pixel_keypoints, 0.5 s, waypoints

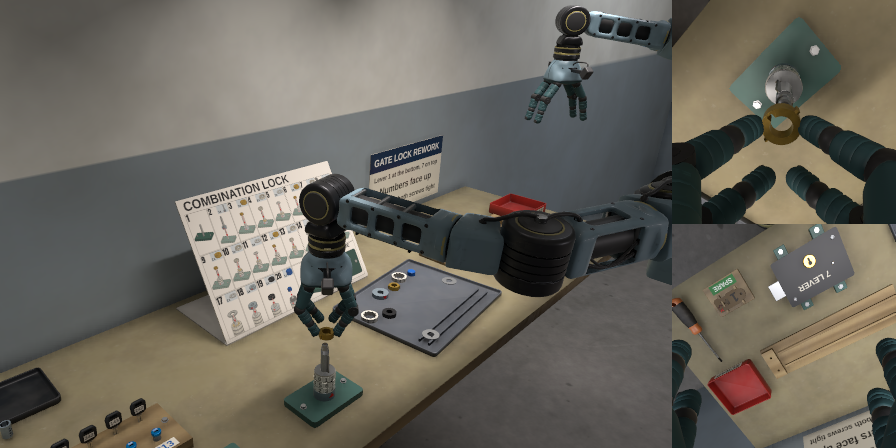R 546 -270 1382, -2 92 39, -95 10 -28, 112, tips 19 -66 131, 19 66 131, -19 66 131, -19 -66 131. L -18 165 937, -2 92 39, -100 -1 -3, 20, tips 18 16 131, 19 -20 131, -19 -13 129, -19 9 129. Base. Camera 660, 2 -92 -39

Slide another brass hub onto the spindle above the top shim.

R726262500739335500695338500 L489559497480655497495655497t500496499i500508498m500498501r500502501
